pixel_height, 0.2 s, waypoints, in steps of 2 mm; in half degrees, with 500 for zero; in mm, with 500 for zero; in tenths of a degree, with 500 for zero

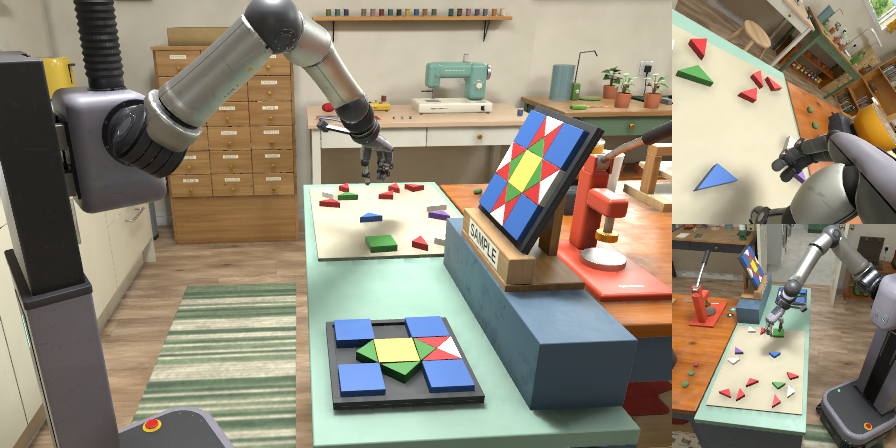R 88 343 1190, 0 100 -1, 68 1 74, 35, tips 13 15 104, 20 63 106, 6 63 105, -8 33 56. Base. Camera 1269, 0 36 93, 100 0 0

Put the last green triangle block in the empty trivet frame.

R364169462501463501501t500500500m500500500r500500500 B500500500
